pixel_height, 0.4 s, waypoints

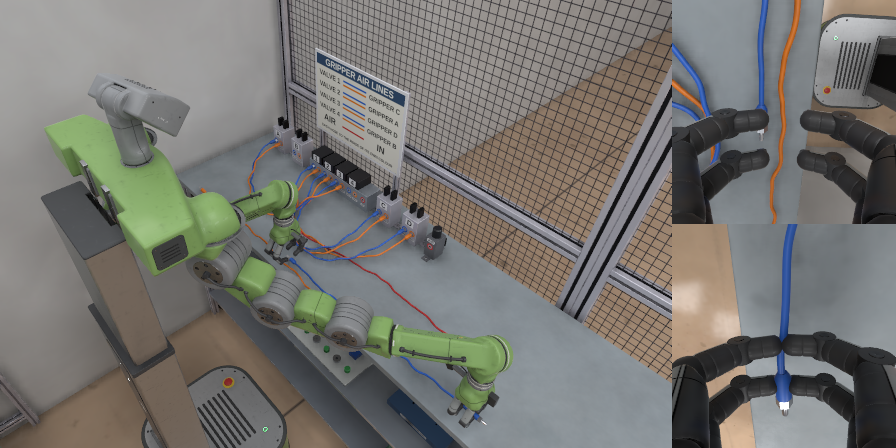R 330 1175 593, -1 100 0, 73 0 68, 0, tips 18 -8 129, 18 6 129, -18 10 128, -18 -12 129. L -148 1160 1103, 0 100 0, -73 0 -68, 22, tips 18 19 131, 18 -19 131, -18 -19 131, -18 19 131. Base. Camera 1217, 0 68 73, 100 -1 0

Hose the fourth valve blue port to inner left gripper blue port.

R466410042t501520485i500471474m500472479r500530478 L286255057t500500500i500500500m500499500r500500500 B501493500
